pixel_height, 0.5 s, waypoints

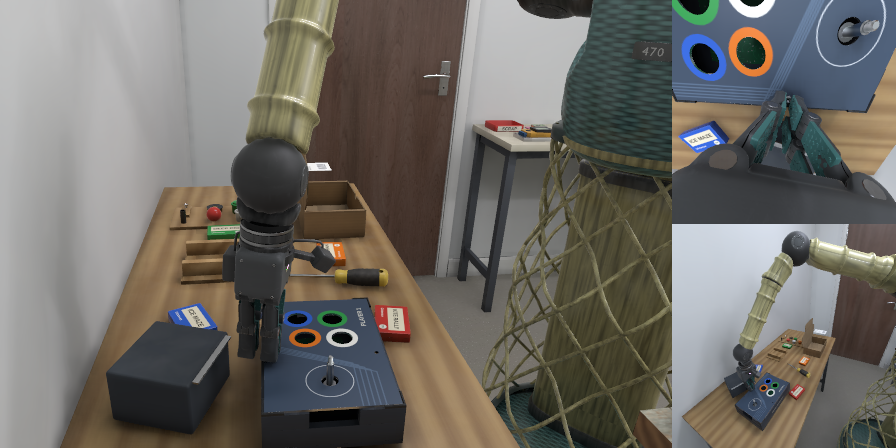R -86 413 584, -7 100 1, -11 0 -99, 7. Base. Camera 495, 1 38 92, 100 -3 0

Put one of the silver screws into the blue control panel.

R267337081501613501493
